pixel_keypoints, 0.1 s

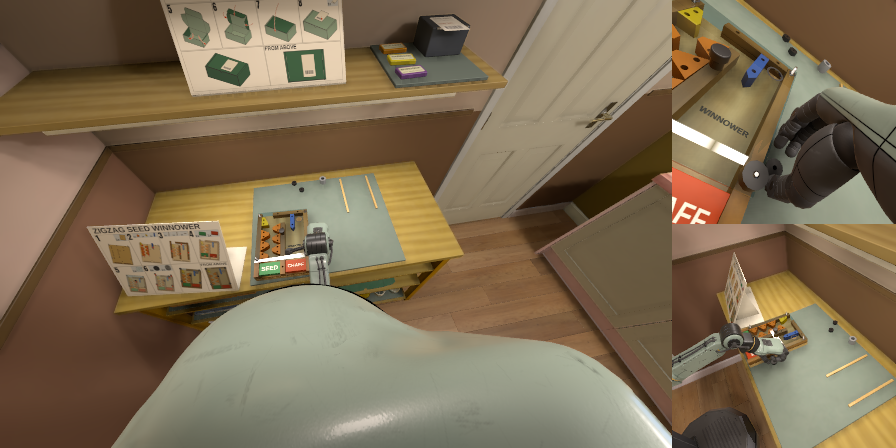R -83 87 939, 0 55 84, -6 -84 55, 36, tips 19 28 148, 31 84 150, 8 83 150, -13 49 80. Base. Head -20 57. Camera 876, 0 -55 -84

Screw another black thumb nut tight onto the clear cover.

R477509510479538513479525505t500504500i500495500m500494500r500500500 B500500500
